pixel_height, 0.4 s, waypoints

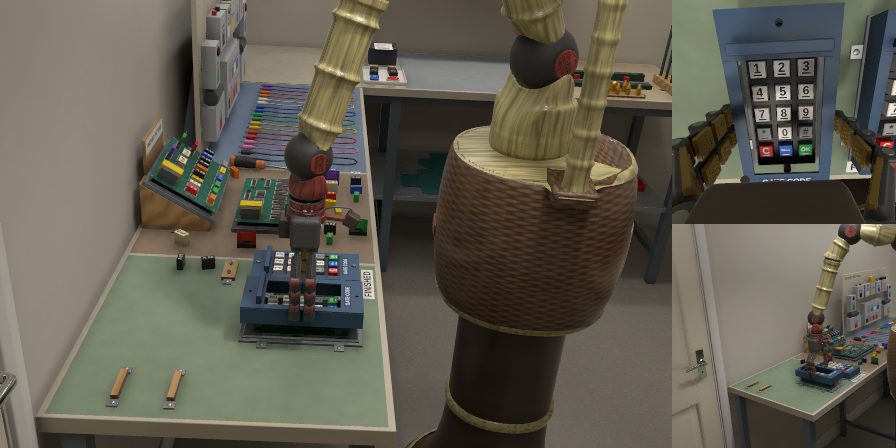R -25 730 1163, 0 100 0, 1 0 100, 109. Base. Camera 797, 2 44 90, 100 -5 0

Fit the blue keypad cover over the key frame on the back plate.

R302309038500500500486 B500500500
